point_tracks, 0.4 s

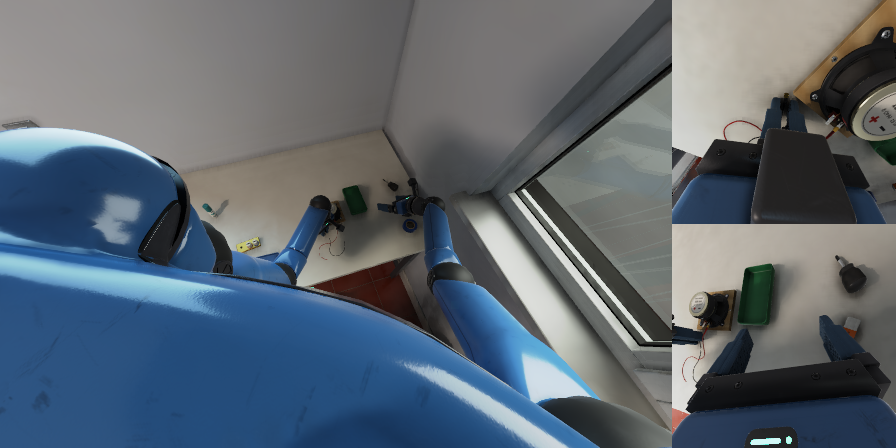R 230 -91 963, -46 -15 87, 85 -36 39, 94. L -56 34 1005, 0 45 89, 68 -65 33, 12. Camera 924, 0 -45 -89
0: (409.6, 204.0, 0.859)
1: (378.3, 206.2, 0.941)
2: (398.3, 197.5, 0.986)
10: (321.1, 218.0, 0.898)
11: (325.1, 228.2, 1.010)
12: (320.1, 233.0, 0.999)

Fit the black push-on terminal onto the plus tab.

0: (409.6, 203.9, 0.859)
1: (378.3, 206.1, 0.942)
2: (398.3, 197.5, 0.986)
10: (321.1, 218.3, 0.900)
11: (324.2, 229.3, 1.010)
12: (321.0, 232.3, 1.004)
